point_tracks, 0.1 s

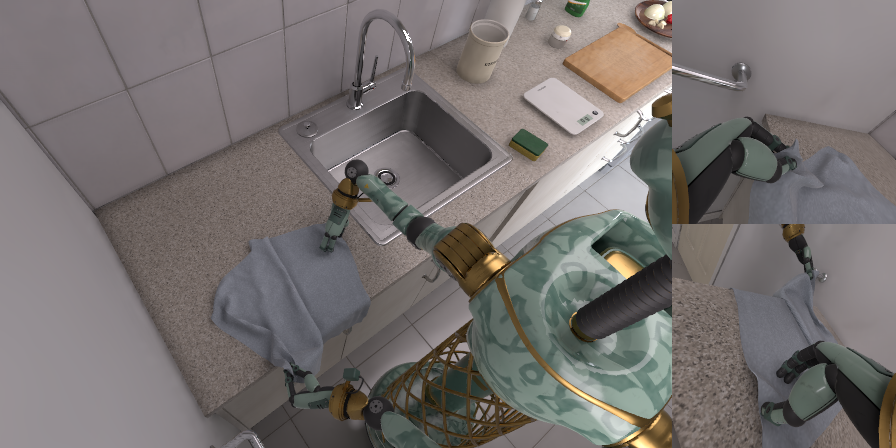R -3 45 1078, -6 53 84, -52 70 -48, 35, tips 13 15 104, 18 62 105, 4 64 105. L -91 291 850, -48 -53 70, 82 -56 14, 0, tips 14 -40 102, 19 -46 107, 4 -31 101. Camera 1867, 5 -52 -85
0: (337.0, 214.8, 0.977)
1: (339.3, 232.9, 1.092)
2: (328.1, 248.4, 1.065)
3: (0.013, 0.015, 0.104)
4: (0.018, 0.062, 0.105)
5: (0.004, 0.064, 0.105)
10: (316.8, 417.1, 0.766)
11: (294.4, 363.6, 0.852)
12: (286.2, 369.5, 0.849)
13: (0.014, -0.040, 0.102)
14: (0.019, -0.046, 0.107)
15: (0.004, -0.031, 0.101)

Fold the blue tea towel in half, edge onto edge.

0: (336.8, 215.2, 0.980)
1: (336.2, 237.4, 1.087)
2: (330.9, 244.6, 1.074)
3: (0.015, 0.036, 0.099)
4: (0.018, 0.050, 0.102)
5: (0.004, 0.058, 0.103)
10: (316.5, 416.8, 0.767)
11: (294.1, 363.4, 0.852)
12: (285.9, 369.3, 0.849)
13: (0.018, -0.070, 0.082)
14: (0.014, -0.016, 0.089)
15: (0.005, -0.026, 0.097)
